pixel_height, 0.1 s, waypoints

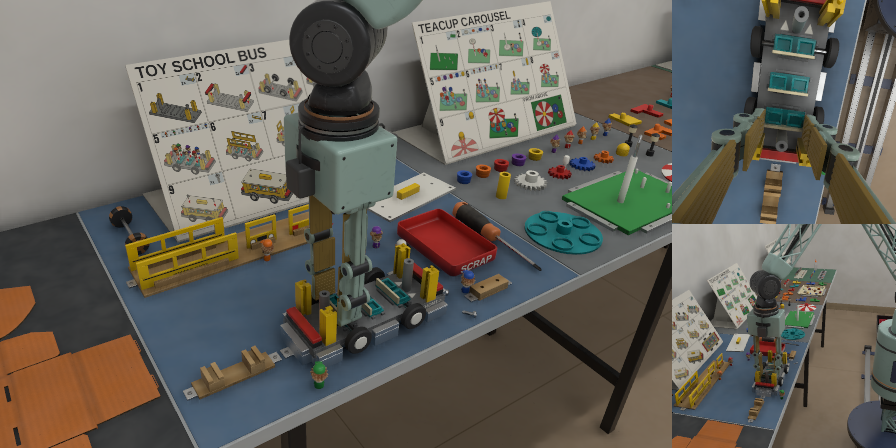R 9 506 623, 0 100 0, 54 0 -84, 50. Base. Camera 579, 1 54 84, 100 -2 0

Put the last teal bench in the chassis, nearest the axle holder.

R335297064501499501490 B500500500
